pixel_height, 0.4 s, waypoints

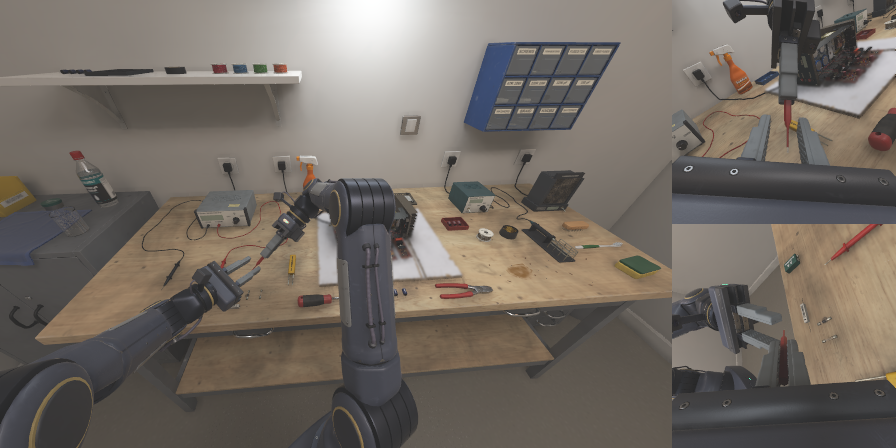R -196 460 480, -64 57 -52, 5 70 71, 7. L -234 475 444, 51 17 84, 73 43 -53, 30. Camera 615, 0 60 80, 100 0 0

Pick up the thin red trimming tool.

R291244159525483484493 L250265140500500500500
